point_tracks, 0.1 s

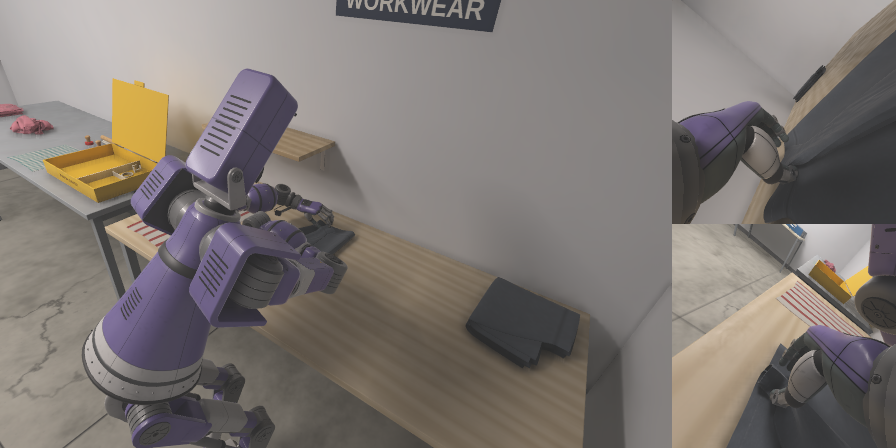R -358 137 1250, -7 85 53, -84 -34 43, 40, tips 15 19 124, 21 75 126, 4 74 125, -13 75 122. L -50 5 1495, 54 71 44, -76 19 63, 41, tips 15 -19 124, 21 -75 126, 4 -75 125, -13 -75 122. Base. Camera 1639, 7 -84 -53
0: (230.8, 233.6, 1.187)
1: (239.9, 265.1, 1.237)
2: (227.6, 258.6, 1.263)
3: (0.015, 0.019, 0.124)
4: (0.021, 0.075, 0.126)
5: (0.004, 0.074, 0.125)
6: (-0.013, 0.075, 0.122)
10: (306.7, 203.3, 1.442)
11: (317.9, 225.6, 1.514)
12: (328.5, 222.9, 1.476)
13: (0.015, -0.019, 0.124)
14: (0.021, -0.075, 0.126)
15: (0.004, -0.075, 0.125)
16: (-0.013, -0.075, 0.122)
base: (0.000, 0.000, 0.000)

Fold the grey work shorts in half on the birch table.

0: (230.8, 233.6, 1.187)
1: (240.1, 265.2, 1.237)
2: (227.5, 258.5, 1.263)
3: (0.015, 0.017, 0.124)
4: (0.021, 0.077, 0.126)
5: (0.004, 0.077, 0.125)
6: (-0.013, 0.077, 0.122)
10: (306.9, 203.2, 1.441)
11: (317.9, 225.5, 1.514)
12: (328.8, 222.8, 1.475)
13: (0.015, -0.016, 0.124)
14: (0.021, -0.077, 0.126)
15: (0.004, -0.077, 0.125)
16: (-0.013, -0.077, 0.122)
